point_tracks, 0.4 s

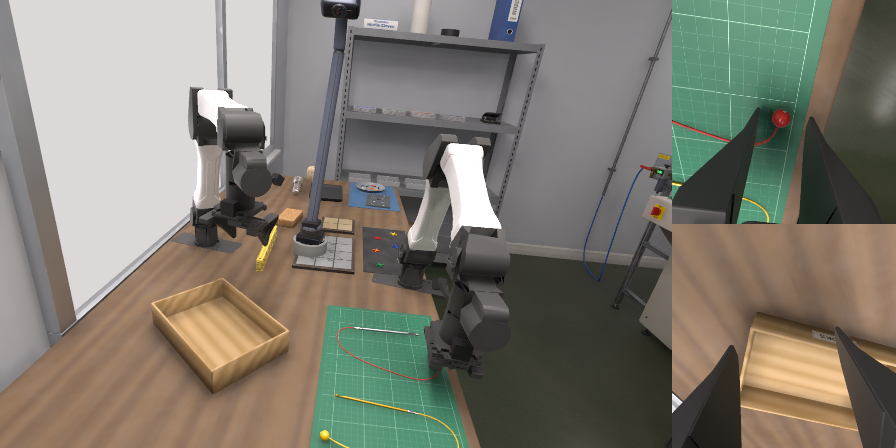R -189 29 832, -12 91 41, 95 22 -23, 75. L 196 257 711, -13 91 39, 98 17 -7, 36. Camera 511, 9 -92 -38
0: (250.6, 184.3, 0.783)
1: (230.1, 231.0, 0.843)
2: (268.7, 241.1, 0.821)
10: (455.4, 306.9, 0.664)
11: (454.0, 362.6, 0.709)
12: (424.1, 356.7, 0.713)

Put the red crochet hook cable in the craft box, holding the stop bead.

10: (454.6, 310.4, 0.667)
11: (453.3, 365.9, 0.711)
12: (423.5, 359.9, 0.715)
